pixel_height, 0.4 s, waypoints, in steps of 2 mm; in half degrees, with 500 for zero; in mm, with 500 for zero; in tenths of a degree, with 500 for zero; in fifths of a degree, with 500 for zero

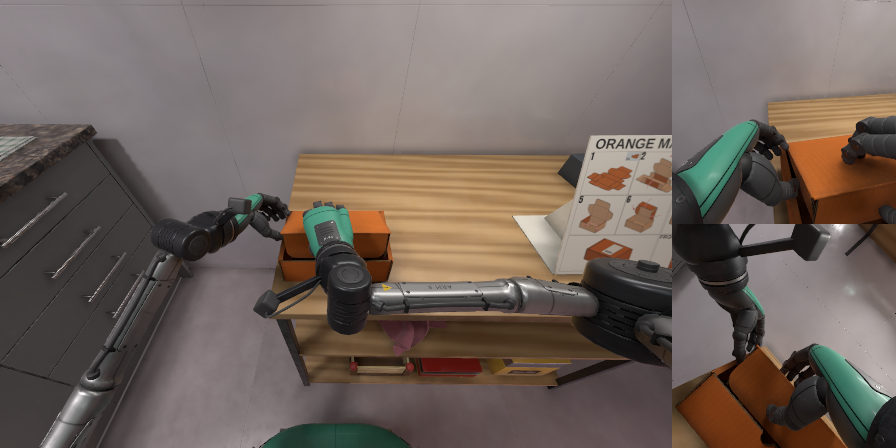R -31 380 328, 0 82 57, -29 -55 79, 45, tips 17 14 125, 21 74 125, 4 74 125, -13 69 122, -27 70 109. L -116 410 386, 59 77 23, 14 18 -97, 44, tips 16 -18 124, 22 -77 125, 4 -77 125, -13 -77 122, -27 -79 109. Base. Head 0 39. Camera 1286, 0 73 69, 100 0 0

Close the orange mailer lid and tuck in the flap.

R320239444512499499498t498503500i500499500r500501500l500500500 L283226433500501501506t483506498i499501500m500500500r500500500l500500500 B500500500 E500500
